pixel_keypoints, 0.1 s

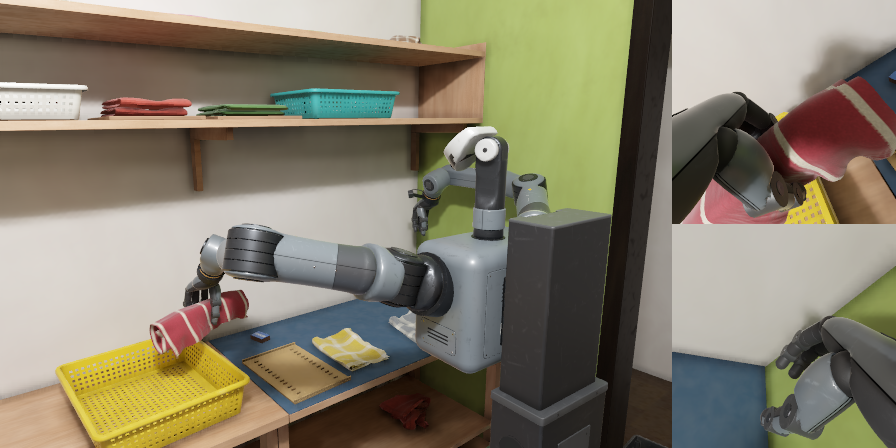R 317 22 1800, 2 98 20, -14 -20 97, 45, tips 17 16 124, 26 78 124, 6 78 125, -15 78 121. L -337 243 1267, 3 98 18, 70 11 -71, 31, tips 16 -17 123, 25 -65 125, 6 -64 125, -15 -70 121. Base. Camera 663, -2 -98 -20

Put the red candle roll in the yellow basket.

R583460500t500500500i501501500m500500500r500500500 L359571493365640496358635488t501481496i499512496m500508497r500503499 B500500500
